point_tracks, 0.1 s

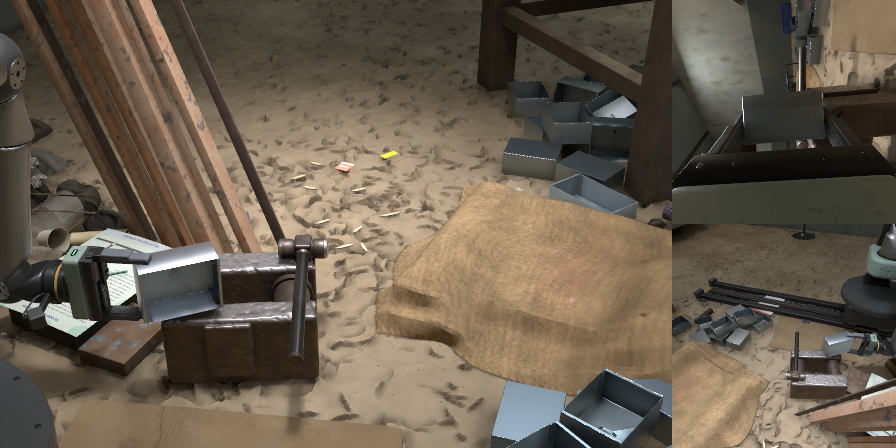R -293 97 1332, 99 5 -10, 1 86 51, 92. Base. Camera 951, -2 -86 -51
0: (71.2, 281.6, 1.344)
1: (141.1, 255.2, 1.303)
2: (150.1, 314.8, 1.360)
base: (0.000, 0.000, 0.000)

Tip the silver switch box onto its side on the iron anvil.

0: (69.5, 283.9, 1.346)
1: (139.4, 260.1, 1.308)
2: (148.1, 314.2, 1.360)
